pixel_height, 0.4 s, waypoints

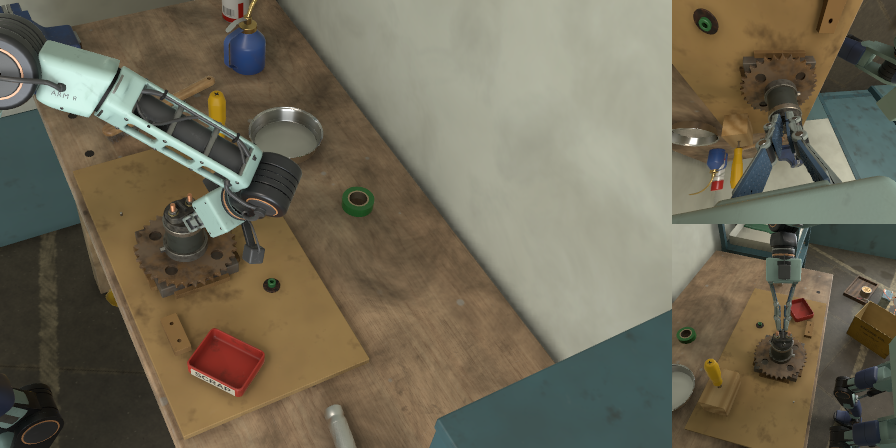R -143 977 832, -43 79 44, -72 0 -70, 8. Camera 1125, 6 76 65, 100 -8 0

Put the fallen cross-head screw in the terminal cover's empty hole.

R195219148500506500492
